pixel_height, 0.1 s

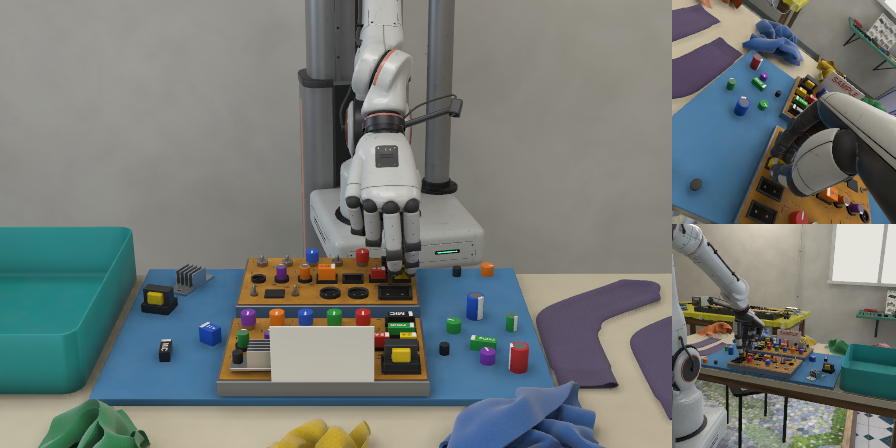R 94 615 1385, 4 100 4, -4 4 -100, 7, tips 21 51 176, 33 80 178, 9 80 177, -14 61 79, -31 60 72. Base. Camera 684, 0 37 93, 100 1 0

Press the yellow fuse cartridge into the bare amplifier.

R401261067500500500493t502518494i498491497m499493497r500500500l501500500 B500500500
